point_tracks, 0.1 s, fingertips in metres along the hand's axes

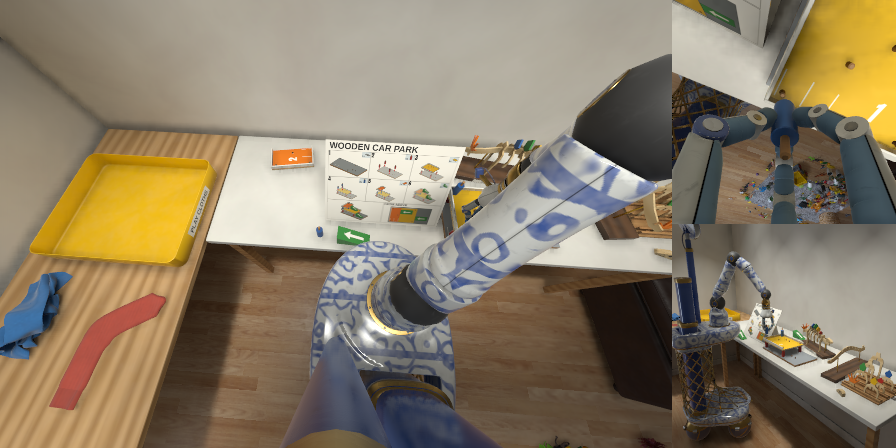R 428 -20 692, 0 40 91, 99 14 -6, 17, tips 0 -16 145, 14 9 146, -14 9 146. Base. Camera 785, 0 -40 -92
0: (500.1, 196.6, 0.582)
1: (467.6, 215.6, 0.693)
2: (479.8, 217.3, 0.691)
3 thumb: (0.000, -0.016, 0.145)
4 index: (0.014, 0.009, 0.146)
5 middle: (-0.014, 0.009, 0.146)
base: (0.000, 0.000, 0.000)

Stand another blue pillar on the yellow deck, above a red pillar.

0: (496.3, 199.3, 0.595)
1: (464.7, 217.5, 0.706)
2: (477.3, 219.2, 0.704)
3 thumb: (0.000, 0.009, 0.129)
4 index: (-0.018, -0.010, 0.118)
5 middle: (0.018, -0.011, 0.118)
